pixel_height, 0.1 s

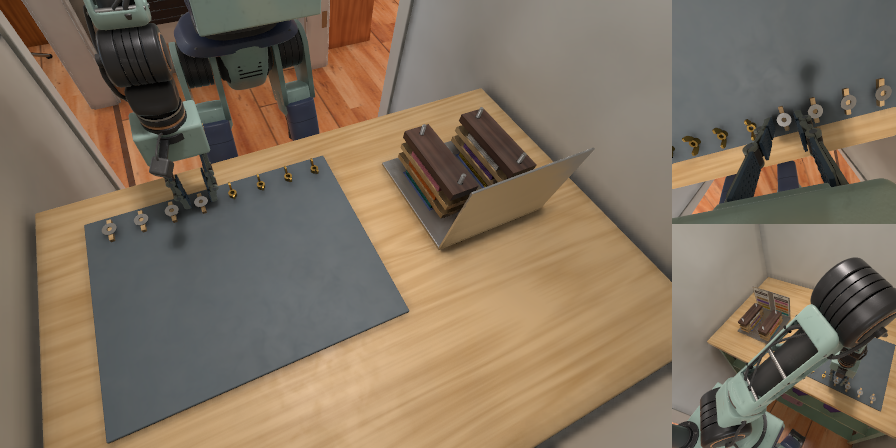R -230 562 414, 0 100 0, -92 0 -39, 36. Base. Camera 605, 4 84 53, 100 -5 0

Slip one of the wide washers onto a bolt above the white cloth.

R198195036500500500500 B500500500
